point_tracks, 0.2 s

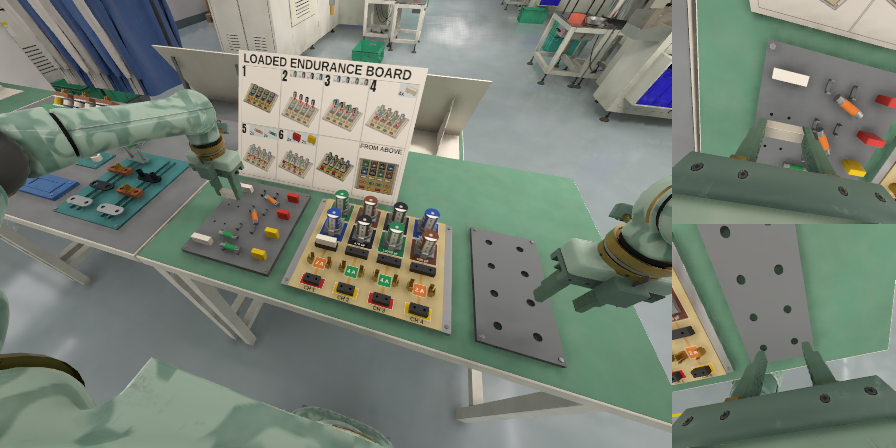R 374 124 409, 0 65 76, 95 23 -20, 49. L -280 -83 647, 0 64 77, 96 23 -19, 47. Base. Head 17 50. Camera 495, 0 -65 -76
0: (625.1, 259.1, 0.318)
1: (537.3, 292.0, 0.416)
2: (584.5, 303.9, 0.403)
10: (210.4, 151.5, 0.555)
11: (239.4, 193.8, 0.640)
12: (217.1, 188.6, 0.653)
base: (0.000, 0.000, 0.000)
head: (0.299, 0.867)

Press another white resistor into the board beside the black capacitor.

0: (625.3, 259.2, 0.318)
1: (537.4, 292.1, 0.416)
2: (584.6, 304.0, 0.402)
10: (219.6, 145.0, 0.523)
11: (246.9, 190.1, 0.609)
12: (226.8, 185.5, 0.620)
